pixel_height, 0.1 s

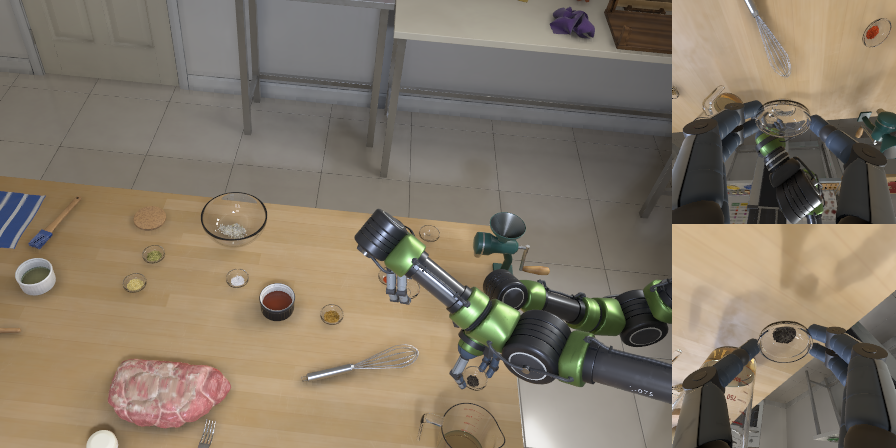R 380 1333 766, 12 97 -19, 85 0 53, 52, tips 0 -34 145, 12 34 147, -12 35 147. L 205 1131 865, 25 97 -8, 32 0 95, 51, tips 0 35 145, 12 -31 147, -12 -34 147. Base. Camera 1412, 4 74 68, 100 -5 0

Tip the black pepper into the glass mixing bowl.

R473344141507503504485t500509499i500492499m500492499 L405284281500500500485t500492499i500506499m500509499 B500500500
